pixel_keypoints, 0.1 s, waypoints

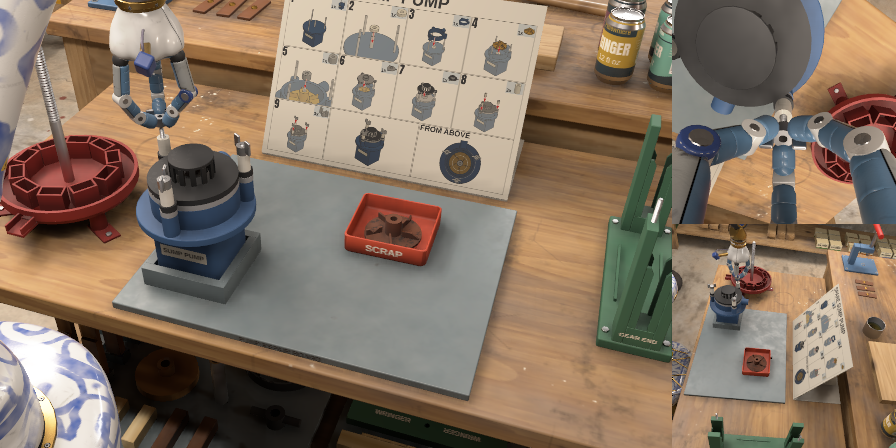R -226 -139 989, -1 78 62, -94 -21 26, 11, tips 0 -13 146, 11 6 145, -13 7 146. Base. Camera 1530, 1 -79 -62

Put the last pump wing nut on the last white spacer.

R310212503331344505317340502t500509496i489496494m513492493
